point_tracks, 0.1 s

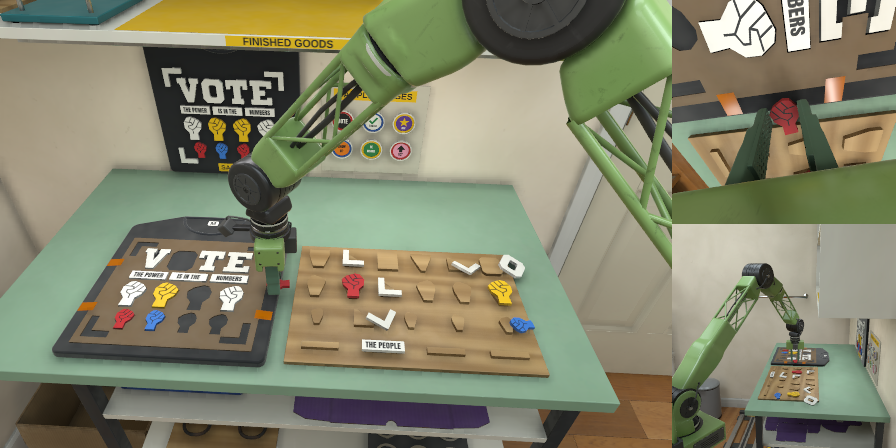R -117 117 859, -2 79 61, -6 -61 79, 31. Base. Camera 648, 2 -80 -61
0: (269.7, 235.5, 0.787)
1: (273.1, 294.3, 0.839)
2: (274.4, 275.2, 0.879)
base: (0.000, 0.000, 0.000)

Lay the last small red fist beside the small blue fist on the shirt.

0: (267.2, 232.7, 0.780)
1: (270.8, 292.0, 0.833)
2: (272.2, 273.0, 0.873)
